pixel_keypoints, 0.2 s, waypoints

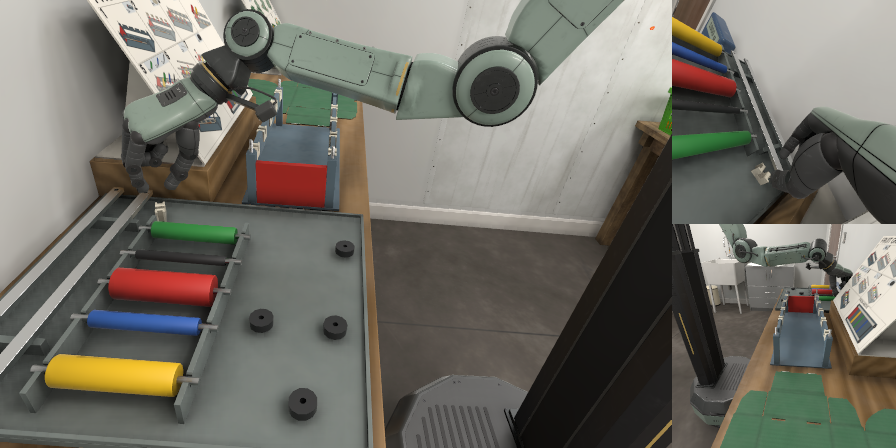R -284 -68 654, -34 74 59, -78 13 -61, 11, tips 20 35 149, 20 77 150, 8 52 89, -14 48 80. Base. Camera 1268, 8 -83 -55

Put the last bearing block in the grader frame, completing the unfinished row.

R330352517334448517312451513t500501500i500500500m500501499r500500500 B501500500
